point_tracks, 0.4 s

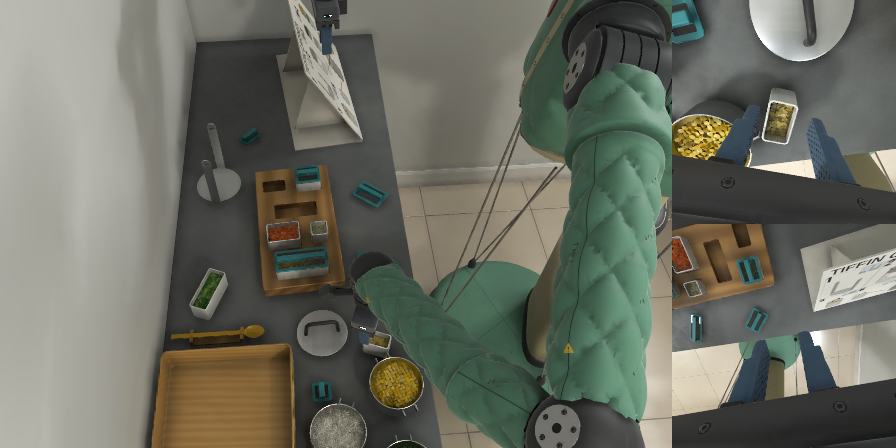R -23 -394 1300, 1 59 81, -14 -80 58, 30. L 67 214 1238, 1 59 81, 31 -77 56, 48. Base. Camera 2017, -1 -59 -81
0: (323.3, -7.6, 1.203)
1: (326.0, 49.3, 1.286)
2: (323.1, 35.0, 1.315)
10: (370.0, 298.1, 1.141)
11: (372.0, 312.1, 1.257)
12: (362.9, 340.5, 1.219)
base: (0.000, 0.000, 0.000)

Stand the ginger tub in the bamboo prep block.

0: (323.1, -7.5, 1.203)
1: (325.8, 49.4, 1.286)
2: (322.9, 35.1, 1.315)
10: (370.4, 302.0, 1.148)
11: (372.7, 315.6, 1.264)
12: (363.5, 343.9, 1.227)
base: (0.000, 0.000, 0.001)
